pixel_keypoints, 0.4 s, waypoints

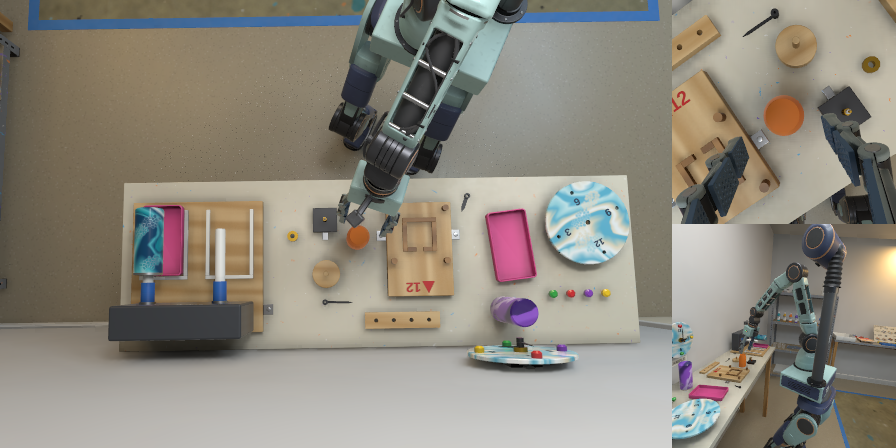R 59 -5 1058, -10 38 92, -95 -32 3, 76. Camera 2048, 0 -11 -99

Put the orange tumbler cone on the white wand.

R531485585542527577503507576
